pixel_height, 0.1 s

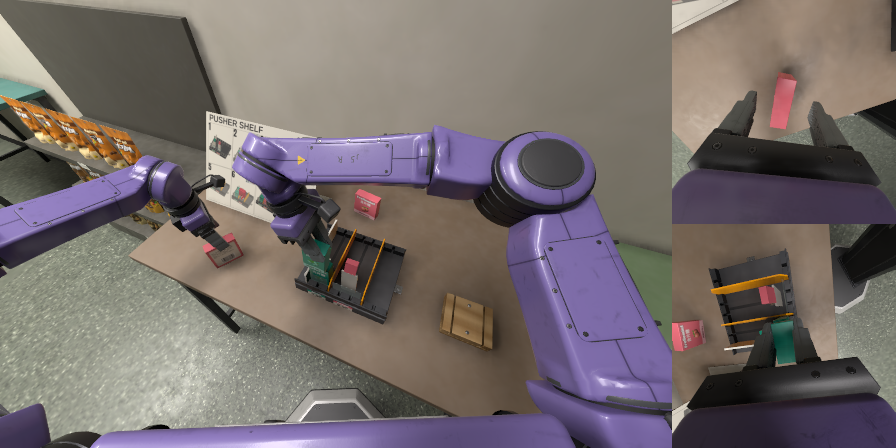R -31 409 276, 34 93 -10, -39 5 -92, 27. L -317 509 389, 14 99 10, 58 0 -82, 73. Base. Head -2 50. Camera 623, 0 77 64, 100 0 0

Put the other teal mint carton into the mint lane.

R324241210501501499473 L216234115
